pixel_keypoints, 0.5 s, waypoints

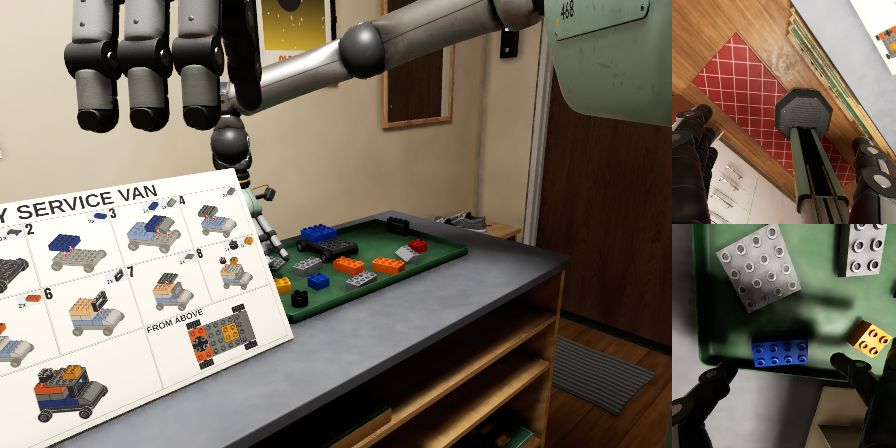R -192 67 959, 6 96 27, 79 12 -60, 89, tips 0 -54 144, 23 100 132, 0 52 146, -23 100 132. L -72 -77 262, 3 96 29, 10 -29 95, 126, tips 0 76 145, 23 -74 147, 0 -74 147, -23 -74 147. Base. Camera 397, -4 -96 -29

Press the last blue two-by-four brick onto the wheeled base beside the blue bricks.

R402465503391541505428554501t500499500i500504496m500500500r500503497 L351068504413296503315300504 B500500500
